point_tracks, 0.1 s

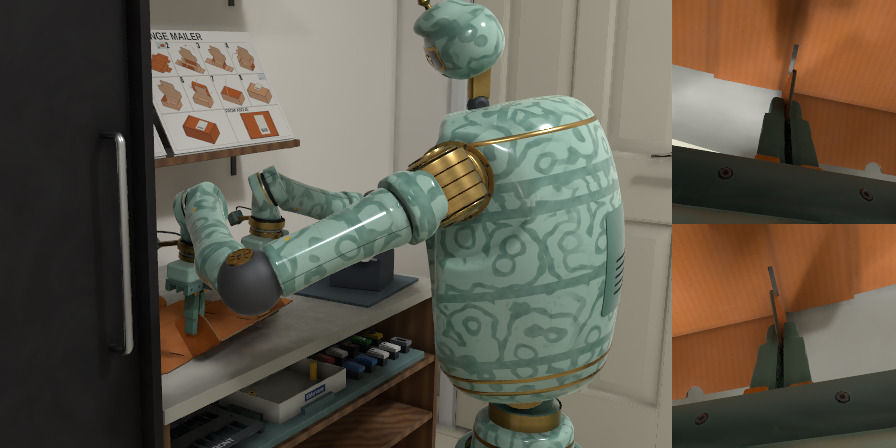R -147 134 1689, -10 96 26, 43 -19 88, 2. L -246 175 1488, -10 97 24, 44 -17 88, 2. Base. Camera 544, 1 -98 -21
0: (264.9, 232.9, 1.658)
1: (257.2, 293.1, 1.679)
2: (262.9, 290.1, 1.699)
10: (196.6, 258.1, 1.459)
11: (196.0, 323.0, 1.497)
12: (188.4, 326.5, 1.478)
base: (0.000, 0.000, 0.000)

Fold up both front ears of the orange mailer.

0: (256.9, 234.1, 1.658)
1: (259.3, 295.8, 1.671)
2: (265.0, 293.1, 1.688)
10: (181.4, 258.8, 1.464)
11: (191.1, 325.5, 1.492)
12: (183.5, 328.7, 1.474)
